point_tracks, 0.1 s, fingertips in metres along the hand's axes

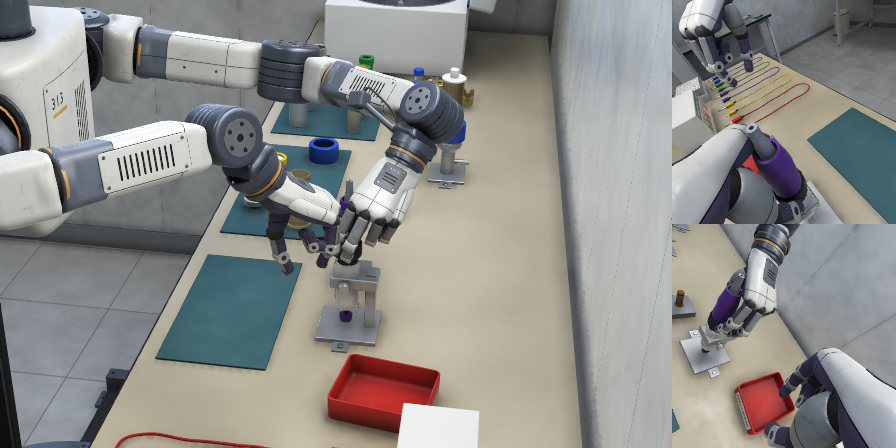R -39 47 1352, -1 88 48, 93 -17 33, 17, tips 15 24 124, 15 69 126, 7 43 74, -10 40 66, -21 39 60. L 19 29 1538, -34 78 53, 37 -41 83, 31, tips 15 -23 124, 23 -69 125, 5 -69 125, -10 -43 55, -22 -42 50. Camera 897, 2 -88 -47
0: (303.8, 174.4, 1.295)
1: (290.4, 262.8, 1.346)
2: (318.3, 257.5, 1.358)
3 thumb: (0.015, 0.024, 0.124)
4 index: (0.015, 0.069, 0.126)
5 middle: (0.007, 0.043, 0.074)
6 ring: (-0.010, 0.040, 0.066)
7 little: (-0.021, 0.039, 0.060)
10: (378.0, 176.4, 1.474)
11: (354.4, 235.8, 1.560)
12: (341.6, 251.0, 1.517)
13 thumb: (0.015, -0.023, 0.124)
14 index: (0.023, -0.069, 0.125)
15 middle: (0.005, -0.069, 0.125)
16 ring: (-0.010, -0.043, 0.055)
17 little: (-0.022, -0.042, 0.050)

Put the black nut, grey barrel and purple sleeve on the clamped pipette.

0: (304.3, 174.9, 1.294)
1: (290.7, 263.3, 1.346)
2: (318.7, 258.0, 1.358)
3 thumb: (0.015, 0.023, 0.124)
5 middle: (0.007, 0.044, 0.074)
6 ring: (-0.010, 0.041, 0.066)
10: (385.1, 177.9, 1.475)
11: (352.8, 235.5, 1.556)
12: (344.7, 249.8, 1.518)
13 thumb: (0.016, -0.022, 0.124)
14 index: (0.023, -0.070, 0.125)
15 middle: (0.006, -0.069, 0.125)
16 ring: (-0.011, -0.042, 0.056)
